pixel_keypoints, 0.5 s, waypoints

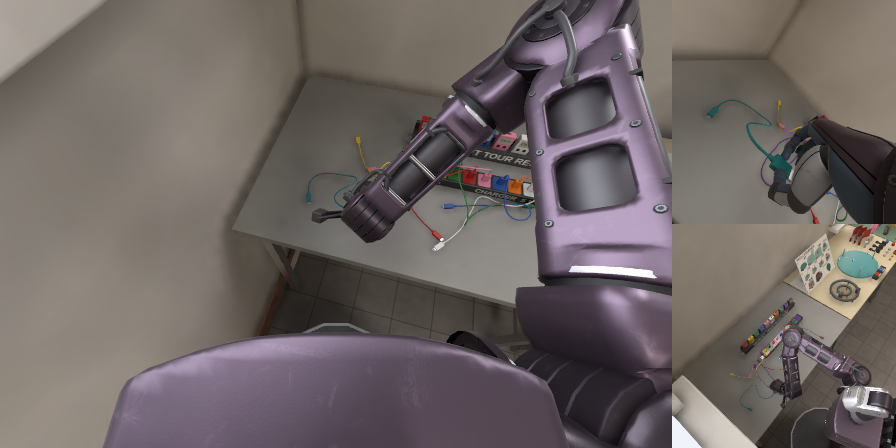R 54 -29 581, 1 41 91, 19 -90 40, 6, tips 14 25 90, 16 50 92, 6 38 53, -8 36 47, -18 35 43. Base. Head 0 63. Camera 1433, 0 -45 -89

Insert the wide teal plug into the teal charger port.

R599458437580509451577497447t501508496i501492496m500500500r500500500l501499501 B500500500 E501500
